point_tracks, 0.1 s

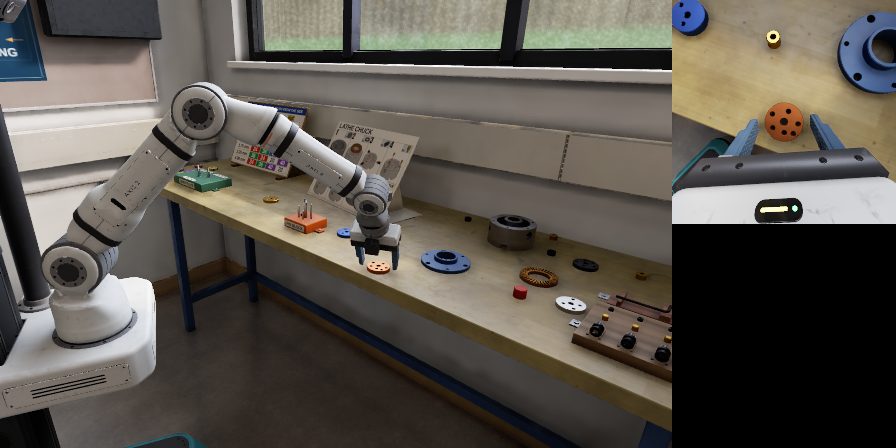R 105 93 1066, 14 69 71, 94 13 -30, 74. Base. Camera 1357, 1 -93 -36
0: (373.8, 227.6, 0.981)
1: (359.1, 257.6, 1.081)
2: (396.0, 263.4, 1.052)
base: (0.000, 0.000, 0.000)

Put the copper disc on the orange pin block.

0: (373.7, 229.9, 0.987)
1: (359.1, 259.6, 1.087)
2: (395.9, 265.3, 1.059)
